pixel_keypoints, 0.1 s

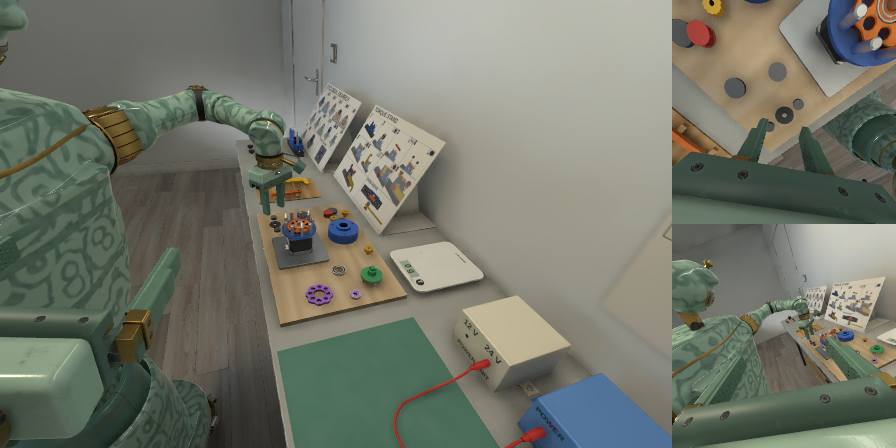R -197 29 242, -11 -49 87, 98 9 18, 110. L -172 -49 840, -4 83 55, -57 43 -70, 44. Camera 1322, 5 -83 -55

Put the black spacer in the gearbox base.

R117786501 L435424516430490515445477515
